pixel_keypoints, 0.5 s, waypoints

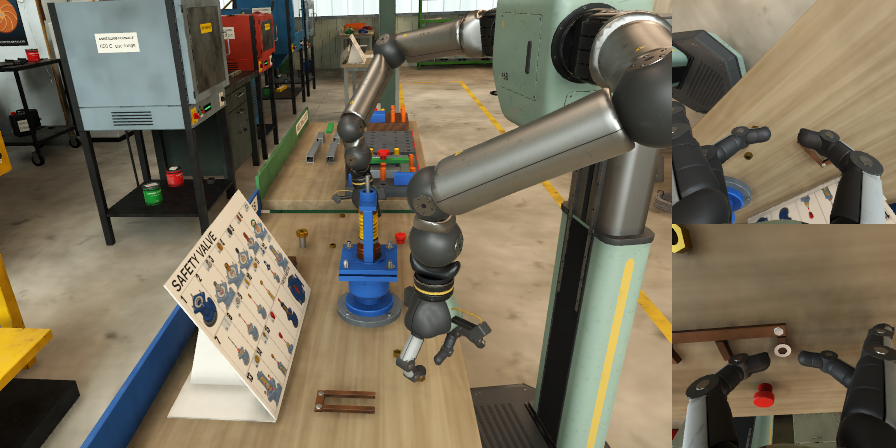R 103 22 1512, 18 90 39, 9 -41 91, 28, tips 0 -24 129, 23 96 135, 0 22 130, -23 101 131. L 153 236 836, 4 91 41, -77 29 -57, 27, tips 0 24 129, 23 -103 129, 0 -21 131, -23 -102 130. Base. Camera 1434, -4 -91 -40

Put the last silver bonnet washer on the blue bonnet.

R527459503534519505534511500t500502499i500506494m500497500r500502498 L595622500581725499602704502t500500500i500500500m500501500r500499499 B500500500
